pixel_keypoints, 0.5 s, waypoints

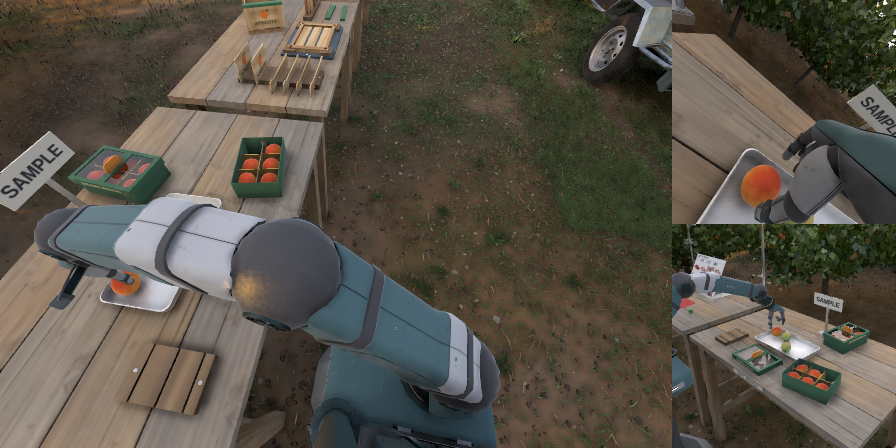R -488 111 543, 0 54 84, -96 -23 15, 43, tips 15 7 125, 15 86 125, 6 43 74. Base. Camera 594, 0 -54 -84

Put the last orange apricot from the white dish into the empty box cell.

R235546536293585531273575528t500503500i500495500m500500500
